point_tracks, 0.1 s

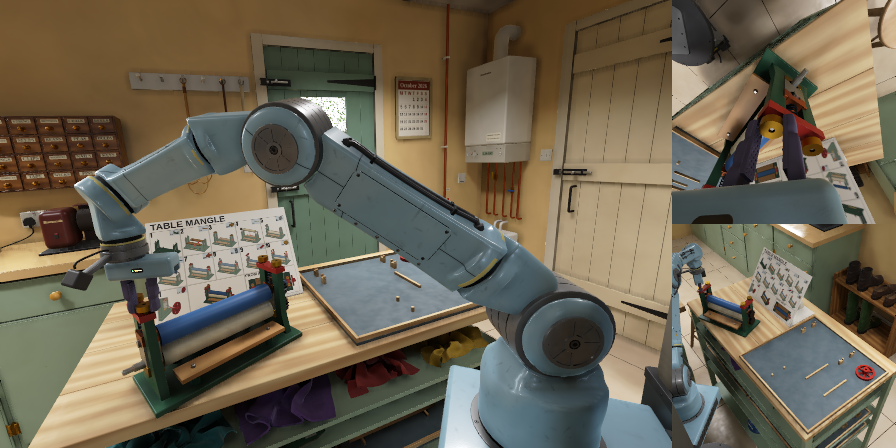R -349 142 550, 6 98 21, -99 8 -7, 24. Base. Camera 1291, -6 -98 -21
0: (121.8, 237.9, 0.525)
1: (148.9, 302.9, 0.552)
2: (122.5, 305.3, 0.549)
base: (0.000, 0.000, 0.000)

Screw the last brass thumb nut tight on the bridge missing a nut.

0: (123.4, 236.6, 0.529)
1: (142.2, 302.5, 0.553)
2: (132.9, 301.9, 0.557)
